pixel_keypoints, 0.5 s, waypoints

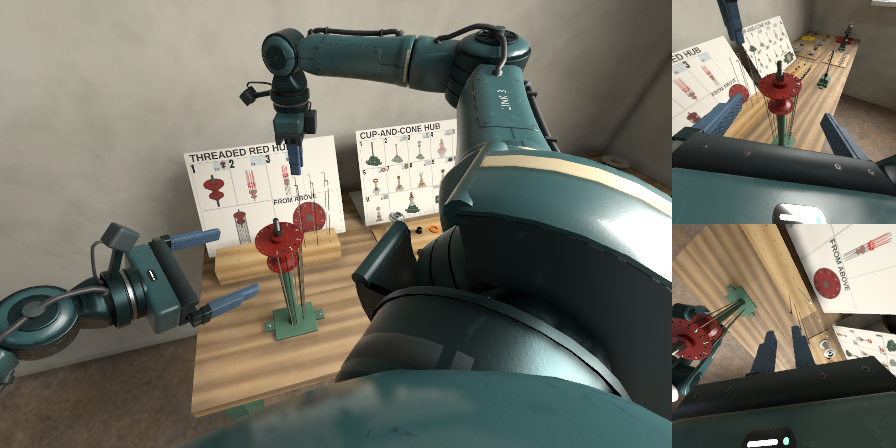R -83 -124 610, -1 74 68, 6 -67 74, 22. L -163 59 444, 67 -20 72, 63 66 -40, 110. Base. Head -55 43. Camera 659, 0 -73 -68

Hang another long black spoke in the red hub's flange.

R458352574465436569462420564 L304598499 B500500500 E500500
